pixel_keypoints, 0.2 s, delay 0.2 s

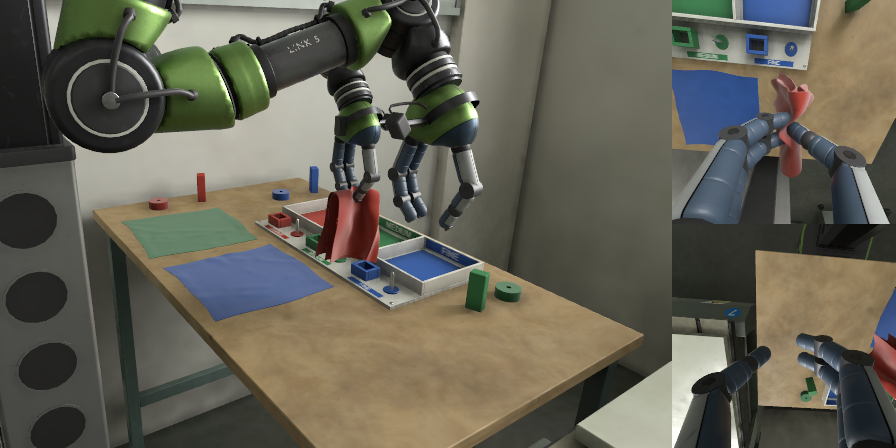R 117 -15 698, -4 93 35, -72 -27 64, 28, tips 0 -23 145, 12 22 147, -12 22 147. L 30 -54 967, -5 93 36, 59 32 -74, 0, tips 0 12 143, 12 -1 145, -12 -2 145. Base. Camera 513, 4 -93 -35

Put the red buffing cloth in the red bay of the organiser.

R604335500612489498577473502t500500500i500500500m500500500 L530284600529382597522379596t500478488i500517490m500516491
